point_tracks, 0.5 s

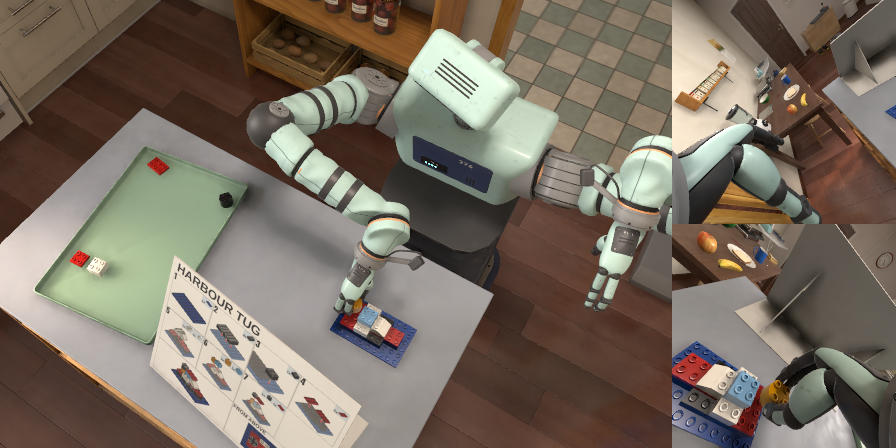R 38 159 1196, -1 51 86, -68 62 -38, 26, tips 13 19 104, 18 58 105, 4 58 105. L 417 86 958, 0 51 86, 28 -83 49, 81, tips 13 10 103, 18 -89 104, 3 -90 105. Base. Camera 1199, 0 -51 -86
0: (356.0, 276.0, 1.093)
1: (361.3, 294.4, 1.205)
2: (346.1, 309.6, 1.188)
3: (0.013, 0.019, 0.104)
4: (0.018, 0.058, 0.105)
5: (0.004, 0.058, 0.105)
10: (624.9, 240.0, 0.854)
11: (595.2, 249.7, 0.982)
12: (591.4, 303.9, 0.933)
13: (0.013, 0.010, 0.103)
14: (0.018, -0.089, 0.104)
15: (0.003, -0.090, 0.105)
base: (0.000, 0.000, 0.000)

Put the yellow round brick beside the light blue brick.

0: (355.2, 278.3, 1.104)
1: (358.0, 298.7, 1.213)
2: (347.9, 308.9, 1.202)
3: (0.015, 0.039, 0.098)
4: (0.017, 0.045, 0.101)
5: (0.004, 0.052, 0.103)
10: (624.8, 240.0, 0.854)
11: (595.2, 249.8, 0.982)
12: (591.3, 303.9, 0.933)
